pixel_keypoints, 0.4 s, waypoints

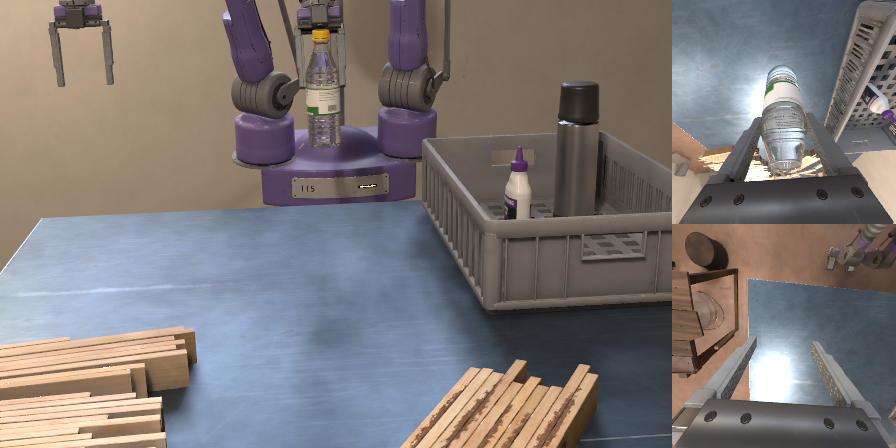R -476 -275 1780, 3 95 30, 100 -5 7, 80. L -25 -267 1753, 6 99 -13, 100 -5 7, 63. Camera 1357, -3 -95 -30

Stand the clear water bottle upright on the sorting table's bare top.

R241187501222285502275281502 L433227506455317506416319507
